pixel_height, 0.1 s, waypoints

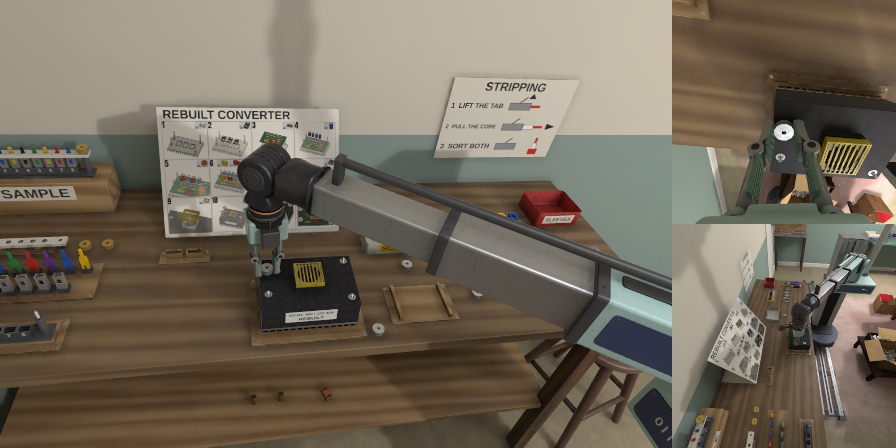R -78 647 624, 0 100 0, 95 0 30, 23. Base. Camera 753, 6 64 76, 100 -9 0

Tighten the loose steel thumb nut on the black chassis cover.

R266265106500514500477 B501500500
